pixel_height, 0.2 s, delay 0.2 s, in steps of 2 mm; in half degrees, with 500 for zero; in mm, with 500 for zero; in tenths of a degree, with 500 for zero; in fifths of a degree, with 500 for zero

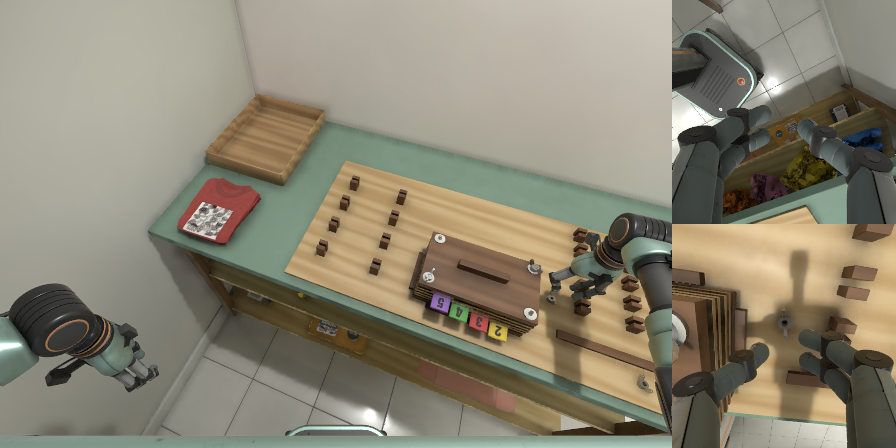R 551 734 333, 0 100 0, 98 0 -19, 26, tips 0 -22 145, 12 21 147, -12 21 147. L -362 652 148, 0 100 0, -61 0 79, 23, tips 0 21 146, 12 -19 147, -12 -20 147. Base. Head 0 54. Camera 1641, 0 81 58, 100 0 0

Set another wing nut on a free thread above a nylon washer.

R561290444501463500501t500500500i500501500m500500500 L140362494500500500501t500500500i500500500m500500500 B500500500
